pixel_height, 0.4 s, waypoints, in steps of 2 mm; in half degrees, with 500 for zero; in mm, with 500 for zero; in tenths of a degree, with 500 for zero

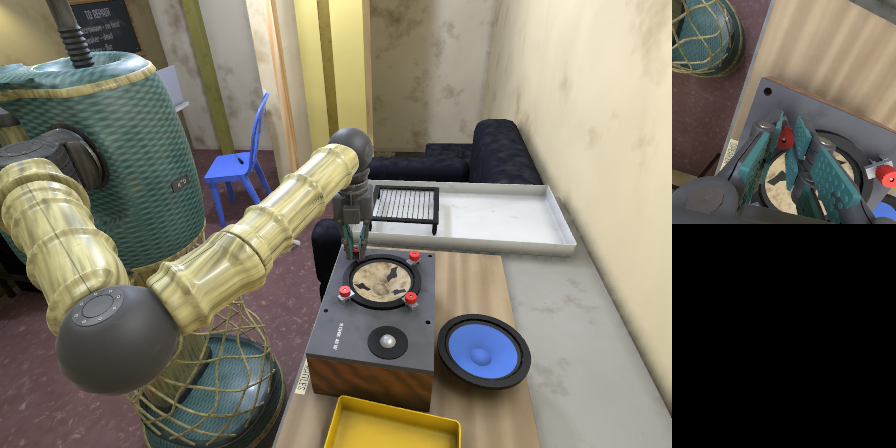R 3 517 673, 0 100 0, 99 0 -12, 15. Base. Camera 1551, -5 56 83, 100 8 0

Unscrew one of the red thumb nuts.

R355246517500406501485 B500500500
